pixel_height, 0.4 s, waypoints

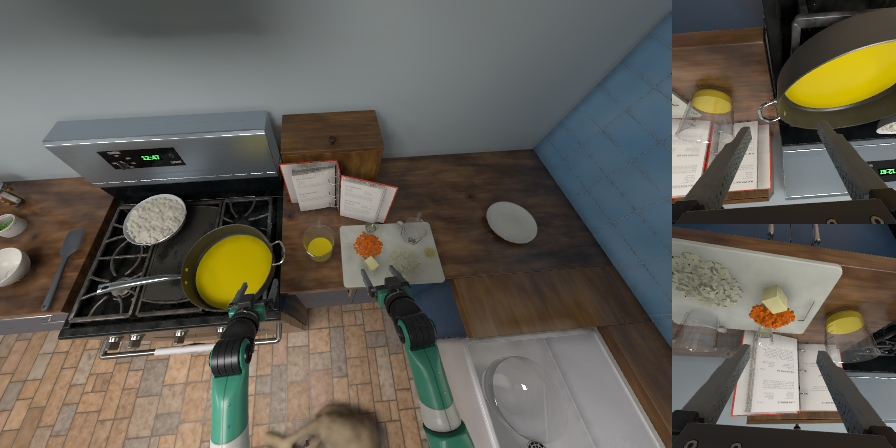R 129 678 200, -15 68 72, -99 -6 -15, 80. L -228 679 158, -9 68 73, -99 0 -12, 80. Base. Camera 841, 0 88 47, 100 0 0

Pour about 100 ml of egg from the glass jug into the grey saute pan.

R377270163499500500500 L259284162 B567538583
